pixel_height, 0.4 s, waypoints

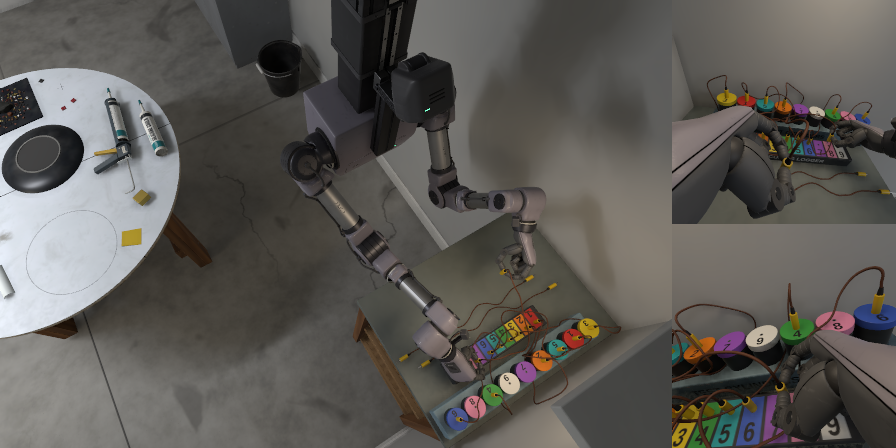R 415 1282 90, 68 68 27, 25 13 -96, 1, tips 16 35 108, 22 56 109, 5 45 62, -12 43 55, -28 40 51. L 481 1161 327, -56 70 -43, -70 -12 71, 0, tips 15 -35 108, 22 -56 110, 5 -45 63, -12 -43 56, -28 -41 51. Base. Camera 1367, -1 92 38, 100 1 0

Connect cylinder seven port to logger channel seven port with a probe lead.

R482358073500500499499t502507497i500493496m500499501r500500500l500500500 L502272205500500500499t502493497i499508496m500500500r500500500l500500500 B500500500
